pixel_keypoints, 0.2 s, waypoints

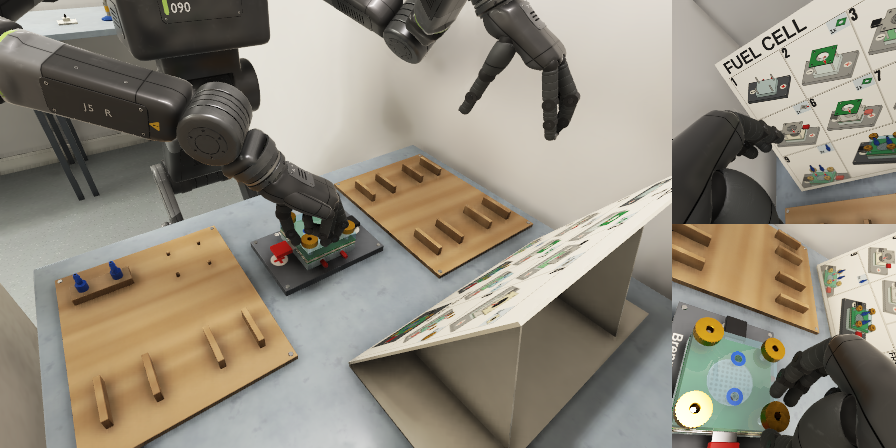R -39 19 573, -3 77 64, 98 -10 16, 27, tips 15 26 124, 23 68 126, 6 68 125, -10 41 62, -22 40 55. L 235 -146 515, -3 77 64, -80 -40 44, 96, tips 15 12 123, 21 -106 124, 4 -106 125, -13 -107 122, -28 -105 102. Base. Camera 446, 3 -77 -64

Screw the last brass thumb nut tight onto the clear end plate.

R471417499458525488487510511t500500500i500500500m500500500r500500501l500500502 L703194500t500500500i500500500m500500500r500501500l500500500 B500500500
